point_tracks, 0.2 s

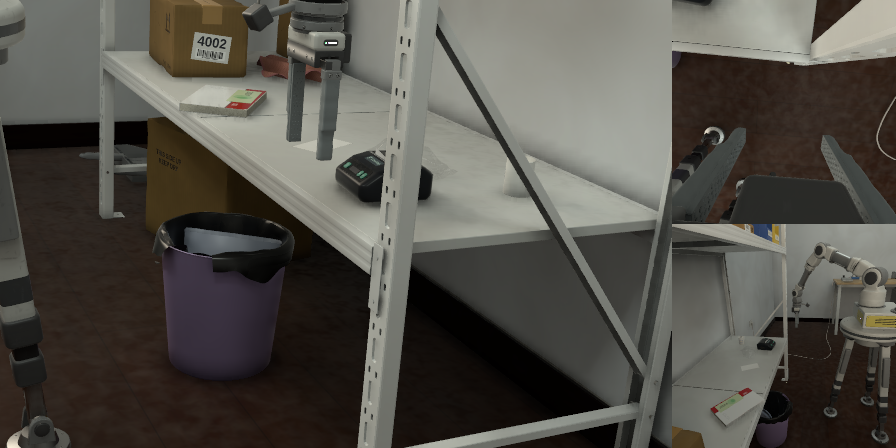R -34 -103 1262, -8 94 32, 44 32 -84, 80. Camera 878, 8 -94 -32
0: (314.7, 42.3, 1.224)
1: (291.6, 129.8, 1.304)
2: (325.2, 150.1, 1.220)

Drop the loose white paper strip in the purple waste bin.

0: (306.4, 39.8, 1.245)
1: (286.3, 125.8, 1.325)
2: (319.0, 145.1, 1.247)
